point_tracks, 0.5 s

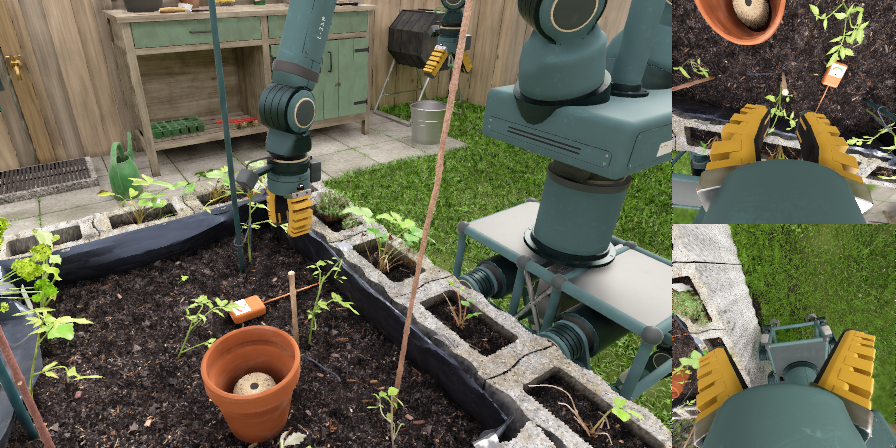R 303 -405 1233, 0 88 48, 86 -25 45, 87. L -81 -3 785, -4 89 46, -62 -38 69, 32. Camera 672, 0 -88 -48
0: (451.8, 26.2, 1.175)
1: (431.5, 76.2, 1.209)
2: (460.8, 72.1, 1.257)
10: (287.3, 154.9, 0.730)
11: (280.3, 215.9, 0.803)
12: (296.5, 227.1, 0.767)

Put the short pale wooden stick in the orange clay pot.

0: (451.7, 26.3, 1.175)
1: (431.4, 76.3, 1.209)
2: (460.8, 72.1, 1.257)
10: (288.0, 211.1, 0.780)
11: (284.3, 263.6, 0.853)
12: (297.6, 275.1, 0.820)
